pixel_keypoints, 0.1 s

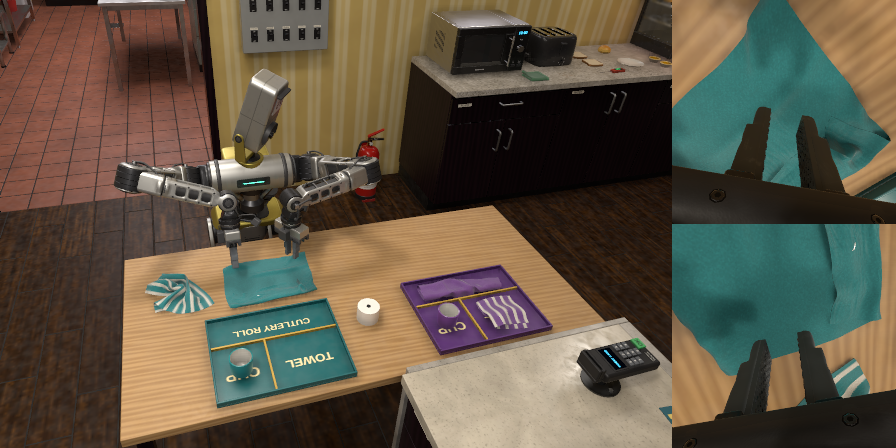R -329 126 1705, 6 95 30, 30 27 -92, 24. L -147 96 1750, -4 81 58, 77 39 -50, 23. Base. Camera 1178, 4 -81 -58

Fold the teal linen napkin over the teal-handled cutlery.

R395503502398550506400557507 L454496506458544505451534507
